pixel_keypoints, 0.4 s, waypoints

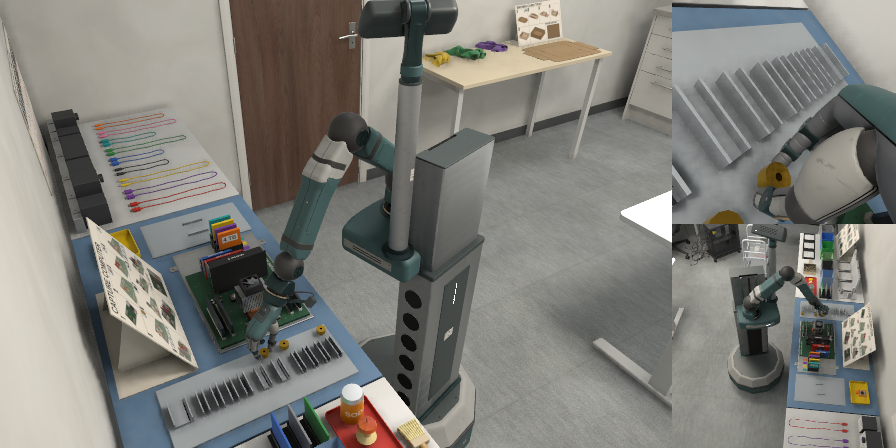R -183 326 1361, 1 82 57, -69 41 -59, 9, tips 15 30 124, 16 64 125, 6 44 68. Base. Camera 1064, -1 -82 -57

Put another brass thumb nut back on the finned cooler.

R423625493430674491424680495t501507498i501493498m500500497
